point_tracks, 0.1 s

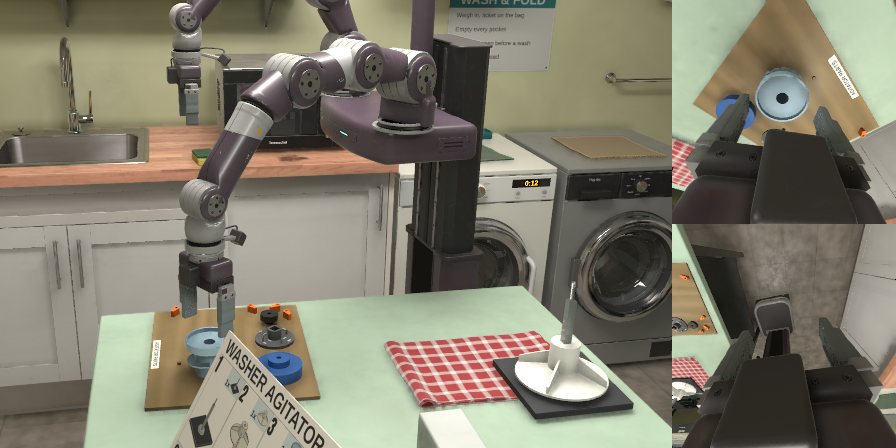R -349 -258 1894, -3 94 34, -32 -33 89, 94. L -230 171 1429, -3 94 34, -72 -25 64, 94. Base. Camera 761, 2 -94 -34
0: (186.0, 63.2, 1.853)
1: (191.7, 119.4, 1.844)
2: (184.2, 109.3, 1.945)
10: (204.4, 256.2, 1.388)
11: (187.0, 308.2, 1.466)
12: (226.4, 329.2, 1.392)
base: (0.000, 0.000, 0.000)

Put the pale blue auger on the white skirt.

0: (186.0, 63.2, 1.853)
1: (191.7, 119.4, 1.843)
2: (184.2, 109.3, 1.945)
10: (205.6, 266.1, 1.394)
11: (188.1, 317.4, 1.471)
12: (227.3, 338.9, 1.397)
